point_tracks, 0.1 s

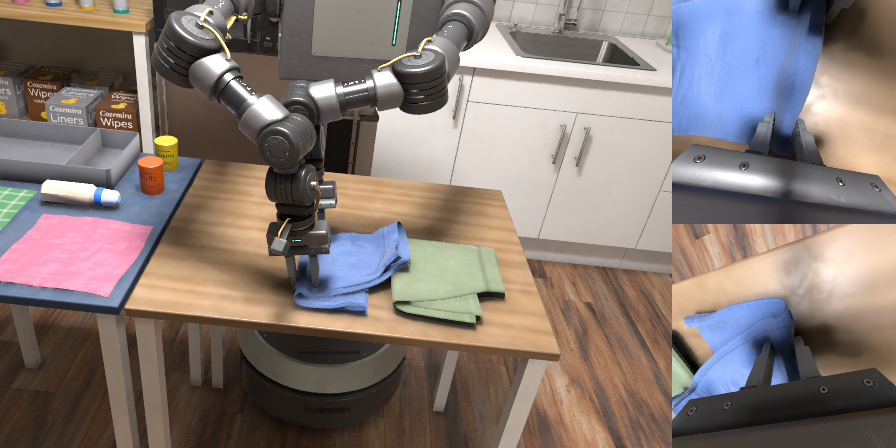R -59 107 1156, 8 85 52, -99 4 9, 29. L -49 33 1274, 6 95 31, -99 4 9, 29. Base. Camera 723, 9 -85 -53
0: (296.7, 225.9, 1.094)
1: (316.7, 279.0, 1.154)
2: (291.4, 279.8, 1.158)
10: (307.2, 183.2, 1.237)
11: (300.2, 239.0, 1.277)
12: (323.1, 238.2, 1.272)
base: (0.000, 0.000, 0.000)

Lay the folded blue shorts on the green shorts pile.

0: (297.6, 226.5, 1.094)
1: (317.8, 279.4, 1.154)
2: (292.7, 280.4, 1.158)
10: (308.0, 183.8, 1.237)
11: (301.2, 239.6, 1.277)
12: (323.9, 238.8, 1.272)
